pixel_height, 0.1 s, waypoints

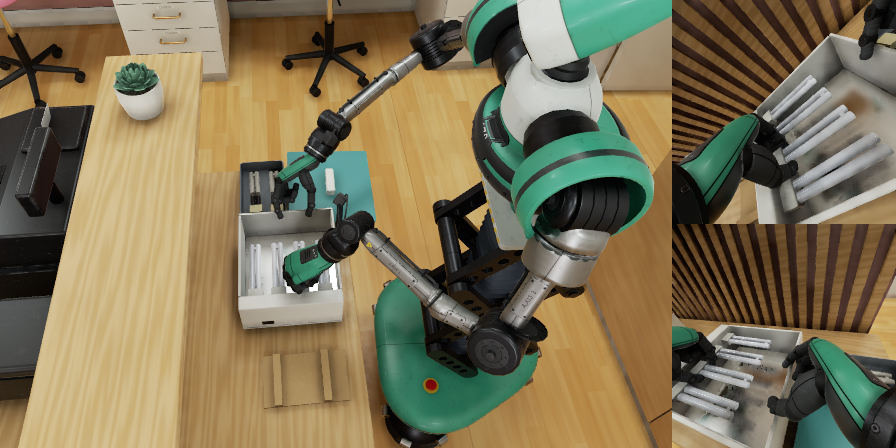R -77 1034 780, 6 73 -68, -100 0 -9, 32, tips 16 14 124, 15 79 126, 6 43 75, -10 40 66, -22 39 60. L -52 1054 600, -1 99 -11, 100 2 10, 10, tips 19 -30 124, 17 -66 126, 6 -45 62, -10 -43 56, -22 -42 51. Base. Camera 1134, 2 81 59, 100 -2 0

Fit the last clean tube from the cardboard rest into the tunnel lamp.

R294211092501500500501t482500498i498501500m500500500r500500500l500500500 L302289078498499499490t498488496i500516495m500501501r500500500l501501501 B500500501
